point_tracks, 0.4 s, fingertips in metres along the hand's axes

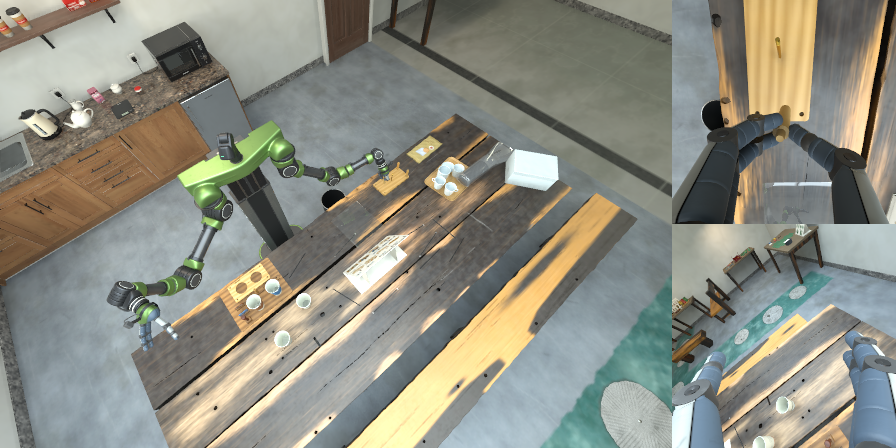R -660 442 1059, 40 91 8, -88 36 29, 126, tips 0 -75 146, 12 74 147, -12 74 147. L 354 -338 2062, 17 37 91, 57 72 -40, 5, tips 0 12 144, 12 -10 145, -12 -11 145. Base. Camera 1850, -6 -46 -89
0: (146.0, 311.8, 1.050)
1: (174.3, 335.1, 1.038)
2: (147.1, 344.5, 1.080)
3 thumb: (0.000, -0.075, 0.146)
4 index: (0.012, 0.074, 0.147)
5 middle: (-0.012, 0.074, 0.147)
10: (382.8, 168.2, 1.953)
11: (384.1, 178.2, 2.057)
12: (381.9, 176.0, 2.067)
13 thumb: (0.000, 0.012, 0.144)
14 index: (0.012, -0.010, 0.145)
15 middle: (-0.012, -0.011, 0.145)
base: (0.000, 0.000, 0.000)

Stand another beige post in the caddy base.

0: (146.0, 311.8, 1.050)
1: (174.2, 335.2, 1.038)
2: (147.1, 344.5, 1.080)
10: (377.1, 166.4, 2.011)
11: (377.0, 177.2, 2.114)
12: (375.0, 175.8, 2.121)
13 thumb: (0.000, -0.006, 0.135)
14 index: (0.012, 0.007, 0.137)
15 middle: (-0.012, 0.007, 0.137)
